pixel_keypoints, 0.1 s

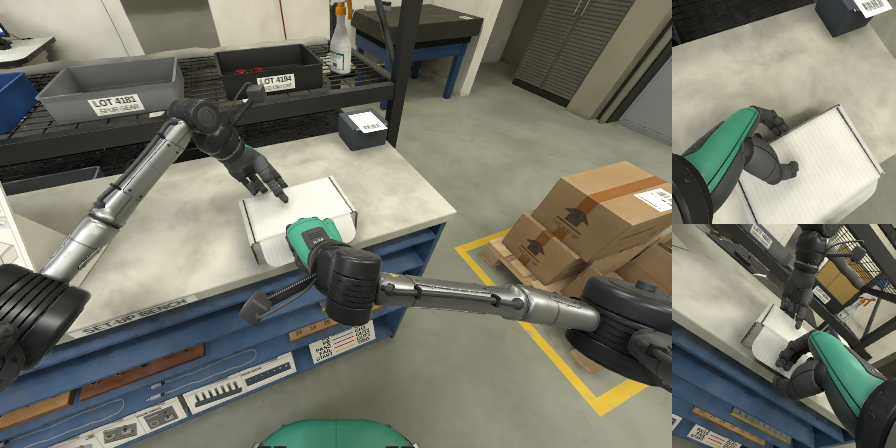R -61 62 480, -13 43 90, -38 -85 35, 14, tips 15 32 125, 23 60 125, 6 62 125, -10 40 66, -21 39 60. L -116 -65 575, 59 74 33, 19 27 -95, 52, tips 15 -17 124, 23 -85 125, 7 -85 125, -10 -40 66, -21 -39 60. Base. Head 0 42. Camera 643, 0 -68 -74

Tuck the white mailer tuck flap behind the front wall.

R465507537468558528461530531t500500500i501502501m500501500r500500500l501500500 L408389501446459519446453488t497487498i500500500m500500500r500500500l500500500 B500500500 E501500
